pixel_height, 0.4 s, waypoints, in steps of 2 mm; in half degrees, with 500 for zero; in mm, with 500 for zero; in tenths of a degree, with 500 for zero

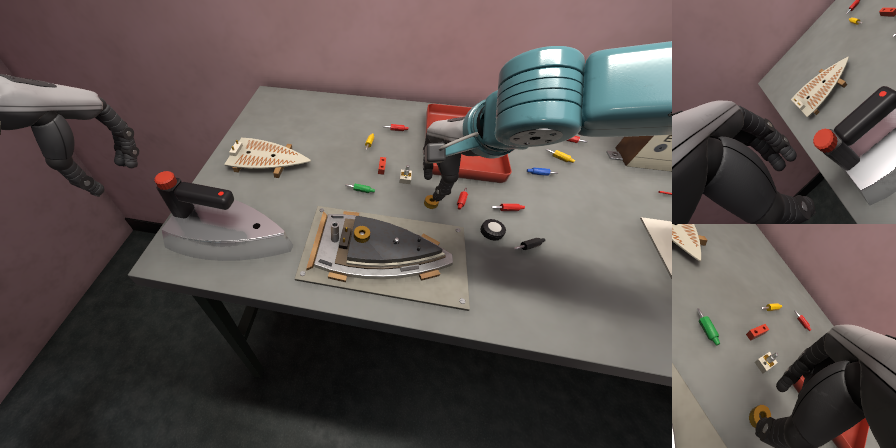R 155 347 369, 0 100 -1, -12 1 99, 19, tips 15 23 124, 15 71 125, 6 44 70. L -286 266 305, 0 100 0, -25 0 -97, 38, tips 15 -20 125, 24 -73 126, 7 -74 126. Base. Camera 1204, 0 77 63, 100 0 0

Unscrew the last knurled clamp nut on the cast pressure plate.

R404189440500588500499t500500500i500500500m500500502 L108170469t500500500i500500500m501500500 B500500500
